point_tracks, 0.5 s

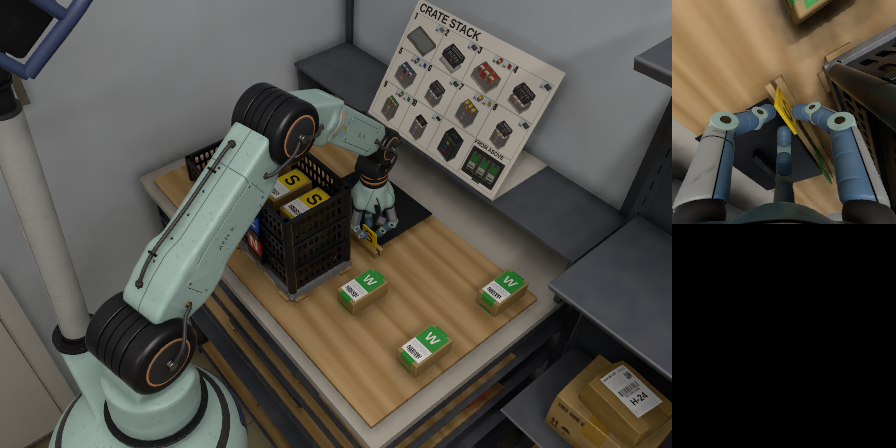R 79 12 1413, 0 70 72, -93 -27 26, 23, tips 0 -19 147, 17 10 146, -17 10 146. Base. Camera 1091, 0 -70 -71
0: (372.1, 189.3, 1.327)
1: (378.7, 230.6, 1.407)
2: (361.0, 225.6, 1.418)
3: (0.000, -0.019, 0.147)
4: (0.017, 0.010, 0.146)
5: (-0.017, 0.010, 0.146)
base: (0.000, 0.000, 0.000)

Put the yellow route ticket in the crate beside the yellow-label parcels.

0: (372.1, 189.2, 1.326)
1: (376.7, 229.9, 1.408)
2: (363.1, 226.1, 1.417)
3: (0.000, -0.014, 0.147)
4: (0.013, 0.008, 0.146)
5: (-0.013, 0.007, 0.147)
